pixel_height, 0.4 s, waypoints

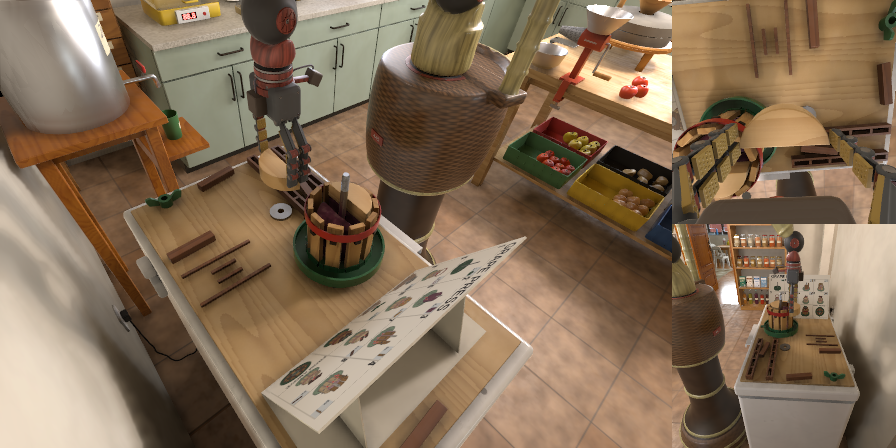R -89 448 579, -1 100 0, -62 -1 78, 116. Base. Camera 674, 4 73 68, 100 -6 0

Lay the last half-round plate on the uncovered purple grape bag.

R324184228500497499487 B500500500
